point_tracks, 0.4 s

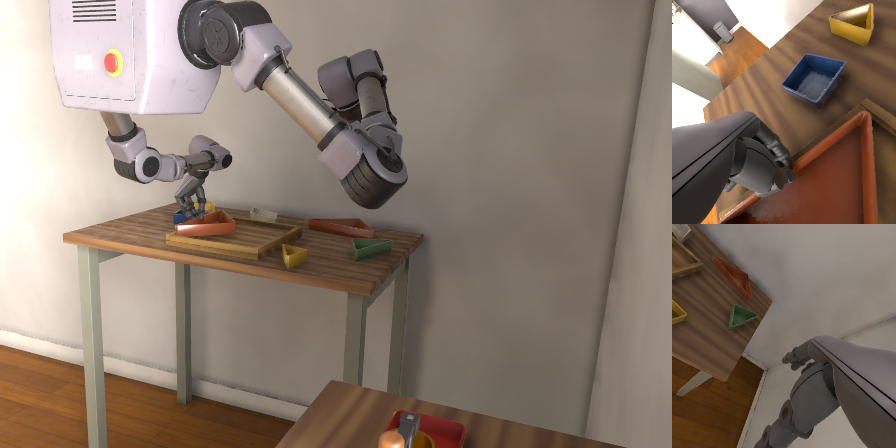R 71 -123 1340, 13 99 7, 53 -13 84, 96, tips 15 -12 123, 26 105 124, 5 106 125, -16 106 122, -40 102 103. L -434 -22 1865, 27 96 9, 88 -21 -43, 0, tips 15 -39 124, 21 -53 125, 5 -53 125, -12 -42 56, -28 -39 51. Base. Camera 489, 5 -97 -23
0: (359.3, 115.8, 1.332)
1: (353.2, 170.0, 1.291)
2: (378.0, 167.5, 1.389)
3: (0.015, -0.012, 0.123)
4: (0.026, 0.105, 0.124)
5: (0.005, 0.106, 0.125)
6: (-0.016, 0.106, 0.122)
7: (-0.040, 0.102, 0.103)
10: (186.7, 179.3, 1.854)
11: (200.2, 215.3, 1.861)
12: (195.3, 216.6, 1.870)
13: (0.015, -0.039, 0.124)
14: (0.021, -0.053, 0.125)
15: (0.005, -0.053, 0.125)
16: (-0.012, -0.042, 0.056)
17: (-0.028, -0.039, 0.051)
base: (0.000, 0.000, 0.000)

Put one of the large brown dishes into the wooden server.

0: (359.3, 115.8, 1.332)
1: (353.2, 170.0, 1.292)
2: (378.0, 167.4, 1.389)
10: (186.6, 181.2, 1.856)
11: (200.3, 217.0, 1.863)
12: (195.5, 218.4, 1.871)
13: (0.020, -0.076, 0.103)
14: (0.019, -0.034, 0.115)
15: (0.005, -0.037, 0.115)
17: (-0.027, -0.039, 0.052)
